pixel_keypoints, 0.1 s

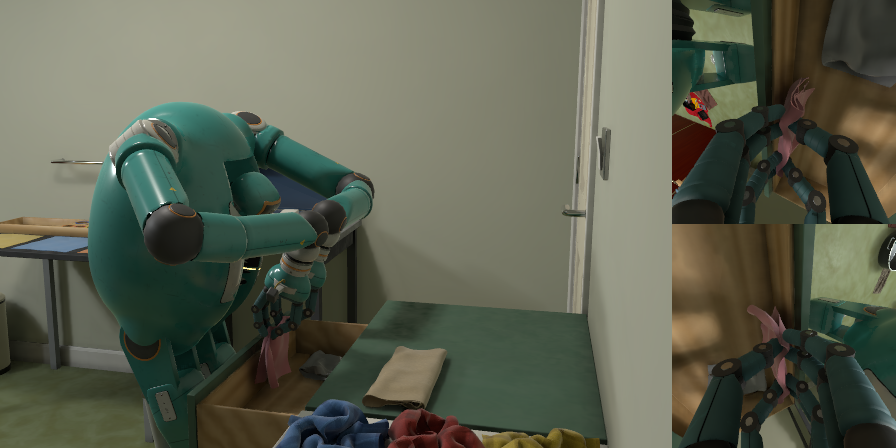R -130 210 1473, -34 85 40, -88 -44 18, 0, tips 0 -9 145, 12 7 145, -12 5 148. L -108 198 1544, -40 90 18, 89 43 -18, 0, tips 0 11 145, 12 -7 147, -12 -5 147. Base. Camera 1299, -1 -98 -17

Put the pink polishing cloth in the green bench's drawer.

R453583500438661500430654500t500513494i500494498m500487494 L470565501452644501443637501t500487494i500510496m500511495 B500500500
